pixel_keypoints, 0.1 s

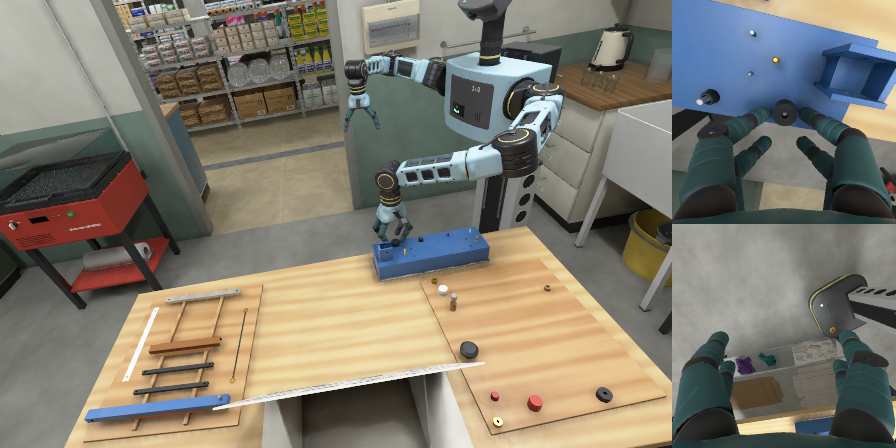R 106 -405 1405, 15 79 60, 98 -4 -18, 112, tips 19 -66 131, 19 66 131, -19 66 131, -19 -66 131. L 178 41 1059, 15 79 60, -95 29 -15, 29, tips 19 23 131, 19 -23 131, -19 -22 131, -19 22 131. Base. Camera 770, -14 -79 -60

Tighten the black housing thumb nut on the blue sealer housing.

R521309500i500500500 L554471500546522498564514502t500500500i500500500r500500500 B500500500
